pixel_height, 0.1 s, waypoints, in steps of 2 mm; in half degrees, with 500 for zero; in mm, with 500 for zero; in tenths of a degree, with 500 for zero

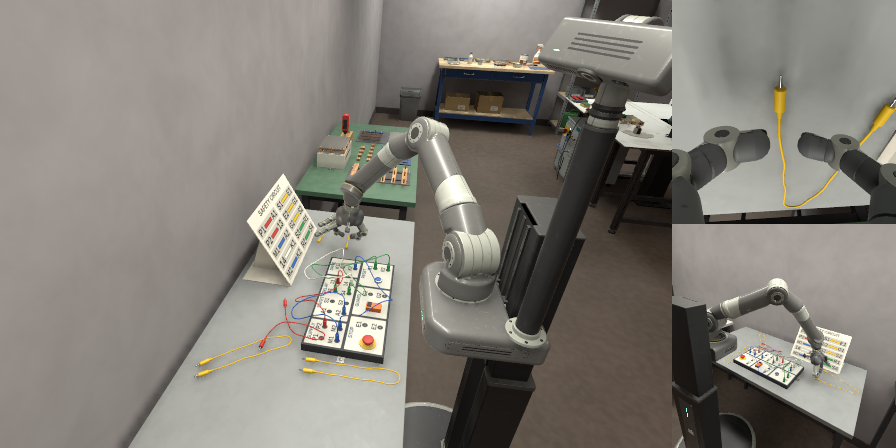R 71 932 1453, -5 96 27, -98 -10 17, 22, tips 0 -24 158, 30 125 157, 0 22 160, -30 123 158. Base. Camera 1844, 1 51 86, 100 -2 0

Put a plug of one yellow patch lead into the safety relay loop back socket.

R346240446500500501501t500500500i500499501m500500501r500502498
